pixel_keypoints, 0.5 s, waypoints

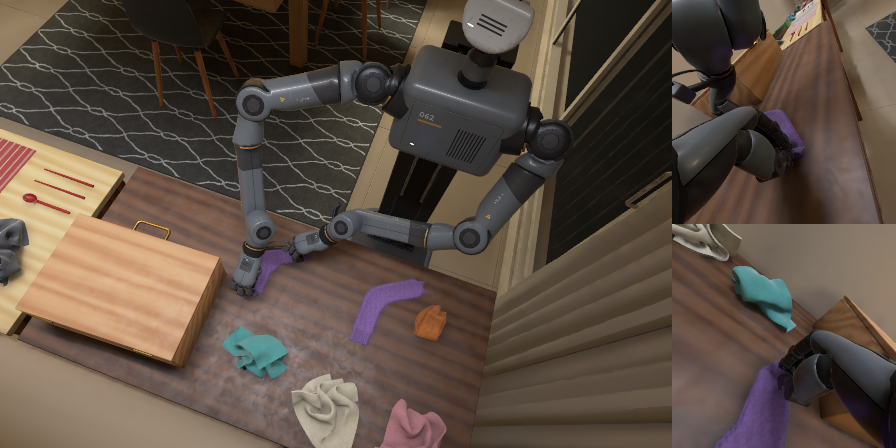R -261 193 1293, -11 51 85, -40 77 -51, 0, tips 18 47 119, 25 59 124, 6 58 123, -14 57 121. L -107 87 1360, -17 46 87, 96 -10 25, 0, tips 17 -46 119, 25 -59 123, 6 -58 122, -14 -59 121. Base. Camera 2074, 8 -45 -89

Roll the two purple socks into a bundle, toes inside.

R414564503417586501414595501t503516492i499484494m500493498r500497500 L471513501468538500462539500t503481491i499515494m500506499r500503500 B500500500
